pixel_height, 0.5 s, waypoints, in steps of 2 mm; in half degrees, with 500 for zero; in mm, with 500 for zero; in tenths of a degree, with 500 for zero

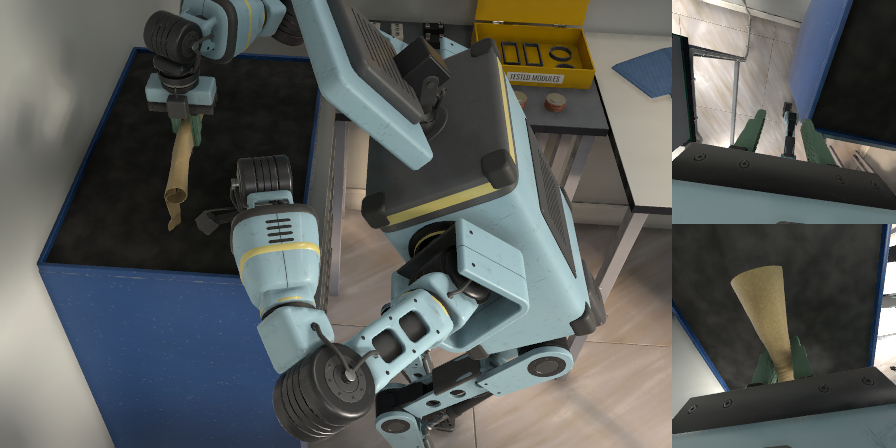R -245 860 1007, -1 100 0, 100 0 -6, 19. L -92 909 730, -5 100 0, 7 1 100, 50. Base. Camera 1961, 2 73 68, 100 -3 0

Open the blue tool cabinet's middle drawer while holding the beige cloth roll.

R188136550500500500491 L263274526 B498500500
